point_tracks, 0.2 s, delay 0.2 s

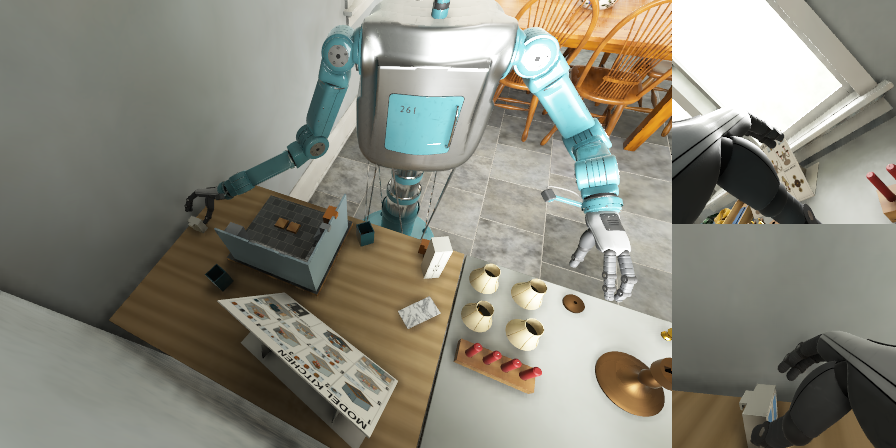R -504 -35 1095, -48 83 30, -81 -54 21, 67, tips 15 6 125, 23 88 125, 6 88 126. L 537 112 630, 2 91 41, 8 -41 91, 96, tips 15 12 123, 21 -106 124, 4 -106 125. Base. Camera 917, -6 -56 -82
0: (208.1, 184.9, 1.059)
1: (205.2, 219.8, 1.086)
2: (188.1, 207.0, 1.104)
3: (0.015, 0.006, 0.125)
4: (0.023, 0.088, 0.125)
5: (0.006, 0.088, 0.126)
10: (611.7, 224.2, 0.581)
11: (573.5, 261.7, 0.683)
12: (612.0, 293.5, 0.577)
13: (0.015, 0.012, 0.123)
14: (0.021, -0.106, 0.124)
15: (0.004, -0.106, 0.125)
base: (0.000, 0.000, 0.000)

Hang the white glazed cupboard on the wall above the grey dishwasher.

0: (208.5, 193.9, 1.076)
1: (204.1, 227.0, 1.104)
2: (190.2, 216.4, 1.119)
3: (0.015, 0.013, 0.125)
4: (0.023, 0.079, 0.125)
5: (0.006, 0.079, 0.126)
10: (611.5, 224.5, 0.581)
11: (573.4, 261.9, 0.683)
12: (611.9, 293.8, 0.577)
